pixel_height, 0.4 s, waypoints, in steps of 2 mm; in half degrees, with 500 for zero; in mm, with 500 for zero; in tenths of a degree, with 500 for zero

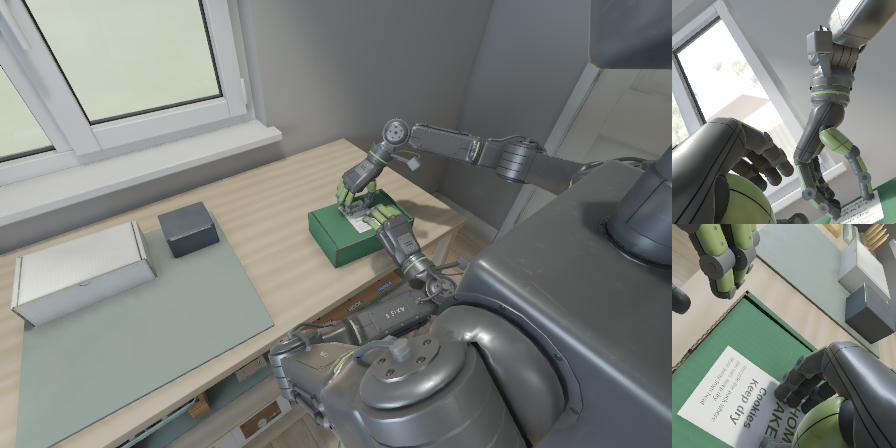R 73 556 668, -2 100 2, -87 0 -50, 35, tips 15 22 124, 21 72 125, 4 72 125, -12 73 122, -27 76 109. L 115 509 554, -45 43 78, 24 90 -36, 34, tips 15 -22 124, 20 -71 125, 4 -70 125, -12 -71 122, -27 -73 109. Base. Camera 1425, 1 68 73, 100 -2 0

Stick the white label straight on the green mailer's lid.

R358209432501500499509t497494500i500507500m500504500r500503500l500502500 L375222458498500499510t500509500i501491500m500490500r500491500l500490500 B500500500
